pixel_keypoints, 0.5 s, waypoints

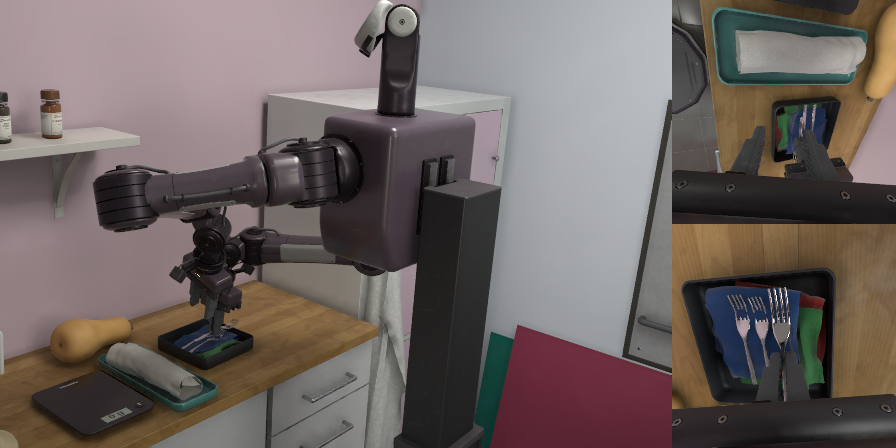R -298 257 1805, -16 92 34, 79 33 -51, 5. L -294 181 1613, -21 78 59, -72 -53 45, 40. Base. Camera 1708, 6 -96 -27

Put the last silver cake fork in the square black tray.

R382597504372658505381666503 L372561500 B500500500
